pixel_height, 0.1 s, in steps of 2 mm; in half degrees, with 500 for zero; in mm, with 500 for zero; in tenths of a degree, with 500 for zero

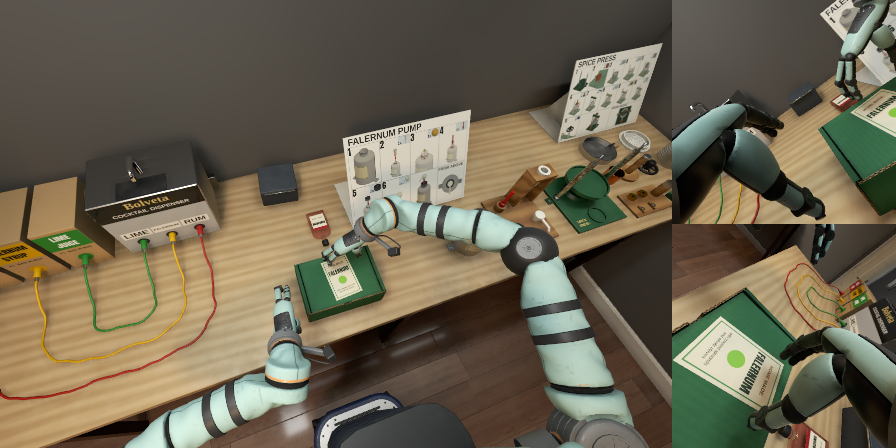R 56 792 362, -1 100 1, -97 -1 -26, 68, tips 13 -1 105, 18 77 106, 3 82 106. L -69 741 207, 6 93 37, 36 32 -87, 81, tips 12 10 103, 18 -90 104, 3 -90 105. Base. Camera 1797, 4 86 51, 100 -5 0

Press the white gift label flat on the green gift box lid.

R360256515499511503513t500490498i500511499m500508500 L291309529500500500500t500500500i500501500m500500500 B500500500
